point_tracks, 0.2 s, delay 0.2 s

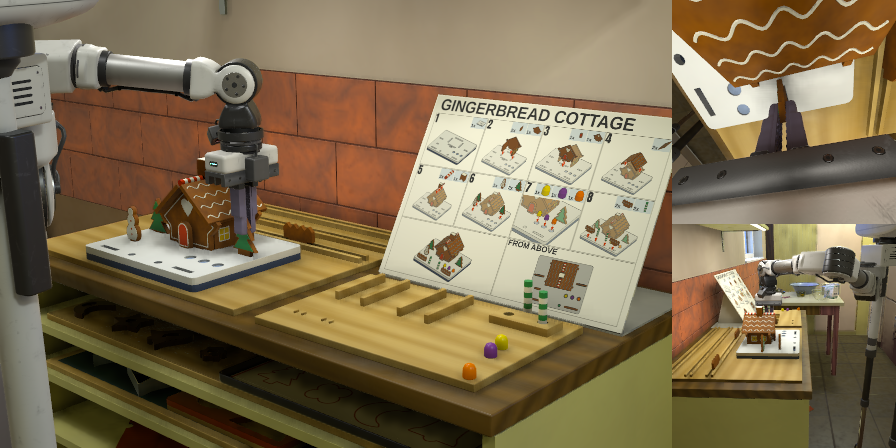R -142 2 1670, 2 97 25, 69 -20 69, 7. Base. Camera 1360, -2 -97 -26
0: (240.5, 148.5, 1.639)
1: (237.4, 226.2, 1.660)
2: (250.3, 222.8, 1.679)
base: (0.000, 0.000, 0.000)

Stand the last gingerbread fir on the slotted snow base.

0: (240.6, 152.0, 1.641)
1: (239.2, 229.1, 1.664)
2: (248.9, 226.5, 1.678)
